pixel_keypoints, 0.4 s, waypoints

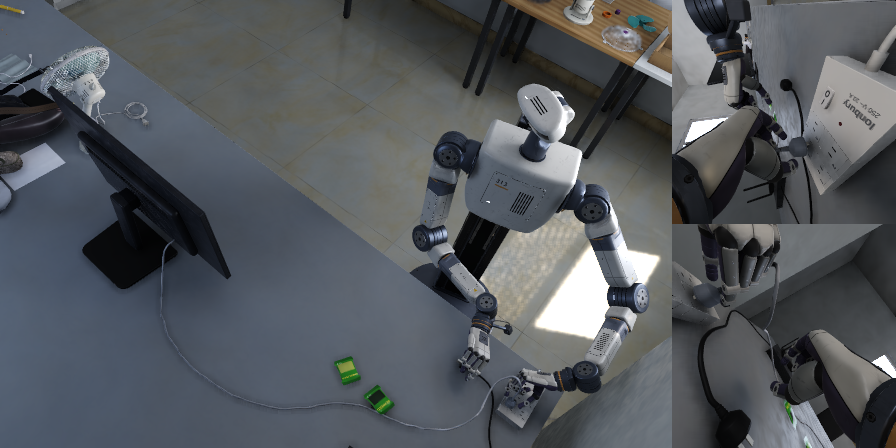R 406 464 1709, -53 83 18, 10 27 -96, 17, tips 15 24 125, 15 69 125, 6 43 75, -10 40 67, -22 39 60. L 550 538 1689, -59 78 18, 71 62 -34, 22, tips 15 -21 125, 15 -72 125, 6 -43 74, -10 -40 66, -21 -39 62. Base. Camera 1688, 10 -59 -80

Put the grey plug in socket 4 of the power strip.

R650675500626717498629724503t500500500i500500500m500499500r500500500l500500500 L701718489679763501673754498t500489499i500510499m500500500r500500499l500500498 B500500500
